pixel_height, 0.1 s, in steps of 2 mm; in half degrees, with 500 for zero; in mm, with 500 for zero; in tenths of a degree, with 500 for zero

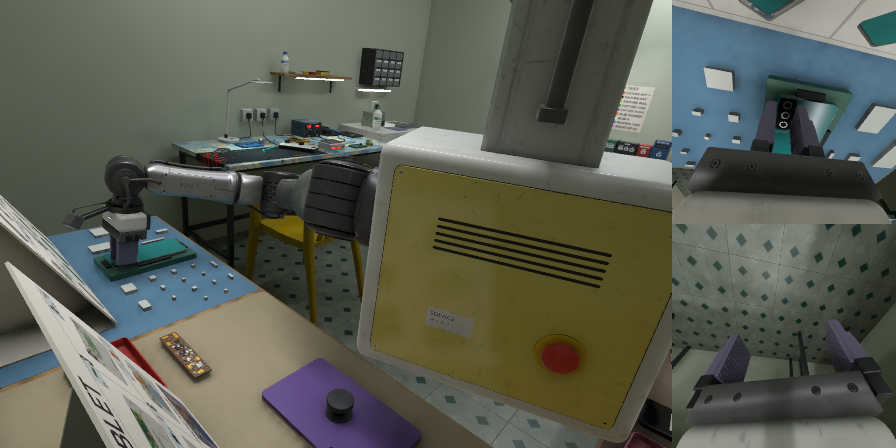R 435 583 843, 0 100 0, 92 0 -40, 94. L -414 420 787, -8 99 -8, -72 0 69, 21. Base. Camera 1310, 3 37 93, 100 -9 0

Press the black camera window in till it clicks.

R491331363 L125254445509500492481 B500500500
